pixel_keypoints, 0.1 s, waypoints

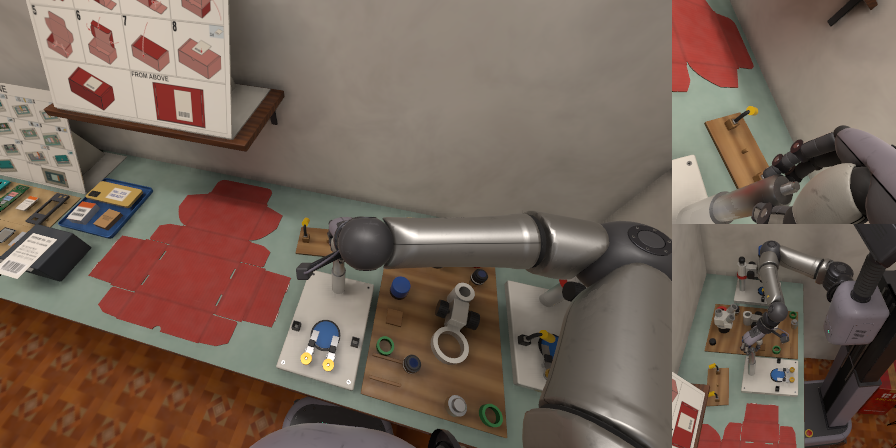R 6 55 557, -1 60 80, -19 -79 59, 17, tips 12 24 104, 21 53 106, 5 54 106, -9 36 47. Base. Camera 686, 0 -59 -81

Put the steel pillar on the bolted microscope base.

R503484500503547509503533494t500505499i499496499m500496499r500500500 B500500501
